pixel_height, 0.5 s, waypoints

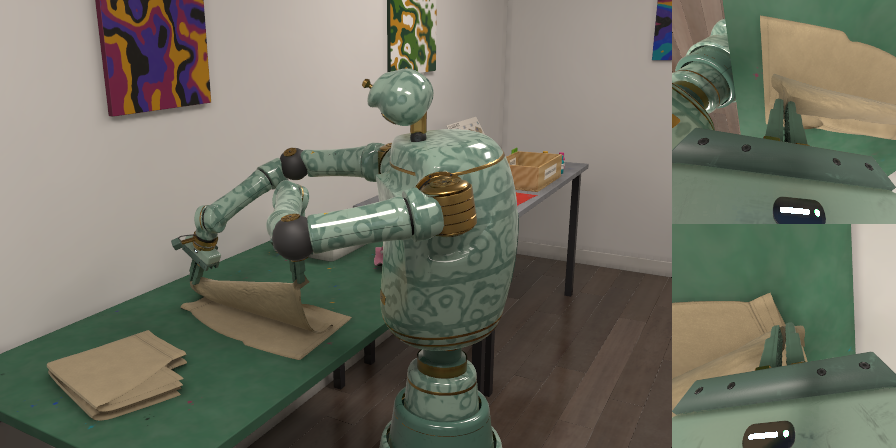R -428 675 1853, -34 91 23, -69 -41 60, 7. L -110 591 1612, 5 100 6, -79 0 62, 4. Base. Camera 764, -1 27 96, 100 3 0

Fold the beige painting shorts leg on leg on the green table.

R195275096505501496501 L299272184506499496496 B500500500
